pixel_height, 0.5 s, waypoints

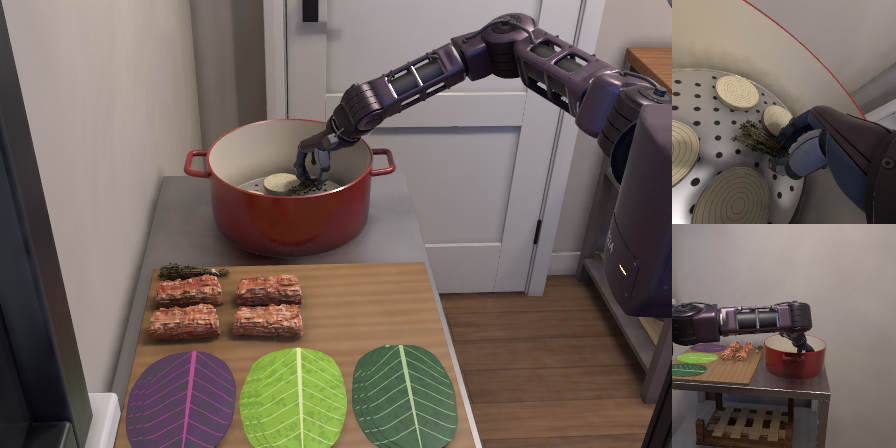R -30 716 1241, -6 100 -6, -75 0 66, 19, tips 12 24 105, 20 55 105, 6 55 104, -8 35 50, -18 34 45. Base. Camera 763, 1 55 84, 100 -2 0

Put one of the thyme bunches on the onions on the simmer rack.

R311189027500500500504t500497500i500503500m500503500r500500500l500500500 B500500500
